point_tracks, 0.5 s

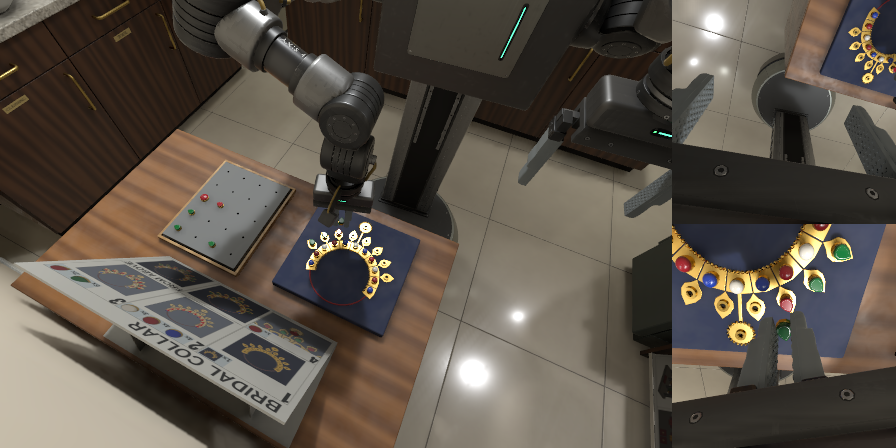R 12 -8 703, -3 51 86, -99 -14 4, 12. L 286 -41 382, -3 52 86, -93 -33 17, 110. Base. Camera 679, 3 -52 -85
0: (343.5, 185.0, 0.600)
1: (347.9, 220.3, 0.702)
2: (333.0, 218.2, 0.703)
10: (673.1, 102.4, 0.280)
11: (522.5, 170.8, 0.393)
12: (639.9, 205.6, 0.371)
base: (0.000, 0.000, 0.000)

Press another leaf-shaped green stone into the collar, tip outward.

0: (358.9, 193.3, 0.612)
1: (358.6, 227.1, 0.713)
2: (349.6, 224.8, 0.715)
10: (672.8, 101.7, 0.279)
11: (522.2, 170.5, 0.393)
12: (639.6, 205.3, 0.371)
